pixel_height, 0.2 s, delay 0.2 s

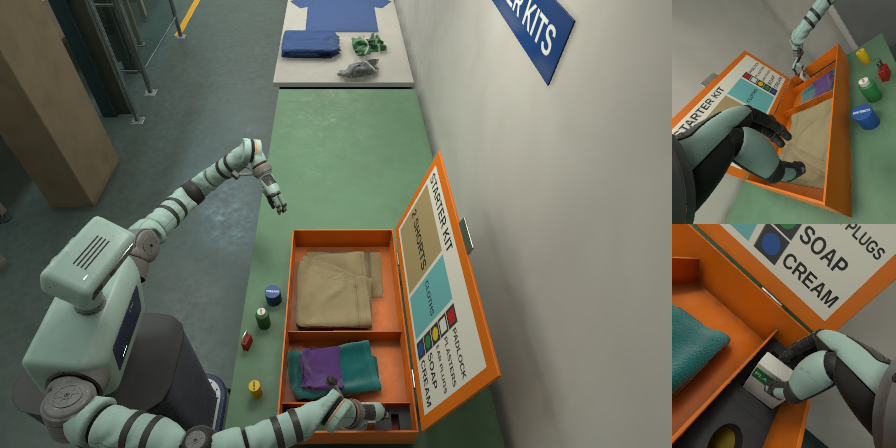R 96 1147 367, 2 99 16, 100 -3 6, 18, tips 14 23 104, 18 54 105, 4 53 105. L -192 996 967, 16 97 -20, -62 26 74, 32, tips 13 -17 104, 18 -62 105, 3 -62 105. Base. Camera 1238, 0 74 67, 100 0 0

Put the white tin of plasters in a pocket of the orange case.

R370415085506500499485t500508498i500496499m499497499 L276207242500500500501t500500500m500500500 B500500500
